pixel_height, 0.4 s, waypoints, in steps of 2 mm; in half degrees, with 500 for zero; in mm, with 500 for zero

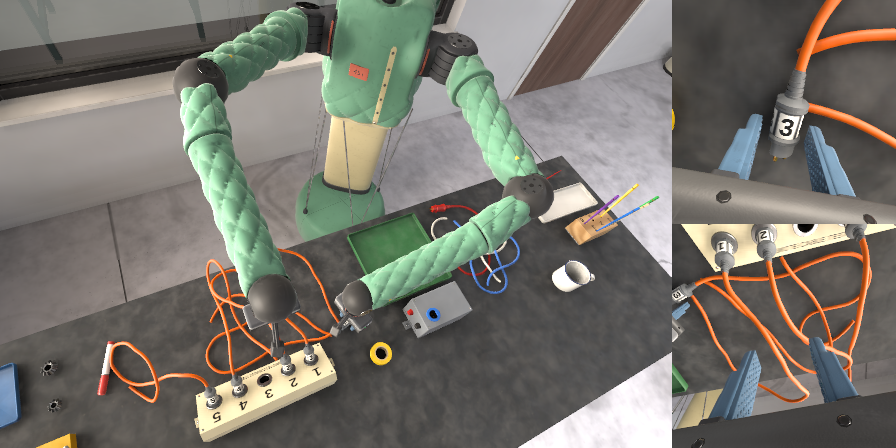R -53 872 253, -5 99 13, -91 1 -42, 46. L 163 1113 320, 1 100 1, -62 0 79, 40. Camera 1986, 10 86 50, 99 -11 0

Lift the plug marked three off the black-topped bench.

R271316557500500500500 L345321435
